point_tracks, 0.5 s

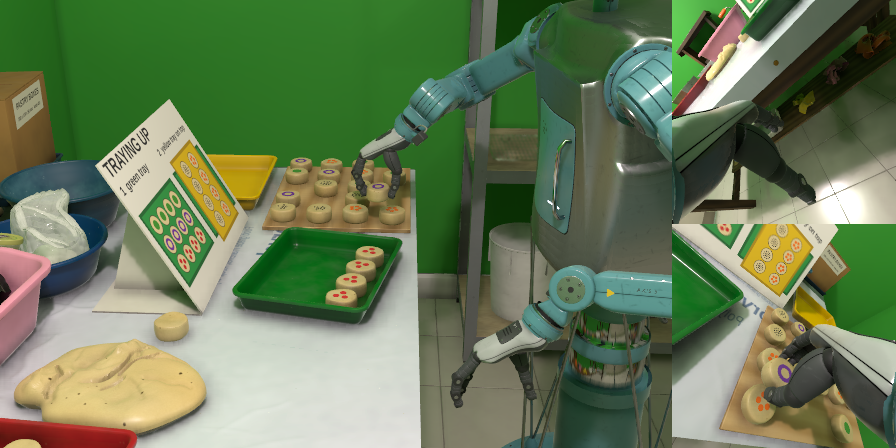R 86 -69 1673, 1 92 40, -93 -13 33, 42, tips 15 17 124, 21 74 125, 4 74 125. L 253 272 1286, 1 92 39, 100 -3 3, 96, tips 15 12 123, 21 -106 124, 4 -106 125. Base. Camera 1449, -1 -92 -39
0: (377.1, 133.9, 1.625)
1: (390.8, 191.4, 1.662)
2: (362.3, 187.8, 1.683)
3: (0.015, 0.017, 0.124)
4: (0.021, 0.074, 0.125)
5: (0.004, 0.074, 0.125)
10: (498.5, 327.8, 1.239)
11: (529.6, 392.2, 1.288)
12: (457.3, 394.7, 1.284)
13: (0.015, 0.012, 0.123)
14: (0.021, -0.106, 0.124)
15: (0.004, -0.106, 0.125)
base: (0.000, 0.000, 0.000)

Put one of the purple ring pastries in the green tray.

0: (362.3, 144.1, 1.562)
1: (373.6, 201.8, 1.609)
2: (350.3, 202.0, 1.608)
3: (0.016, 0.026, 0.123)
4: (0.021, 0.069, 0.124)
5: (0.004, 0.073, 0.124)
10: (498.5, 327.8, 1.239)
11: (529.6, 392.2, 1.287)
12: (457.3, 394.6, 1.284)
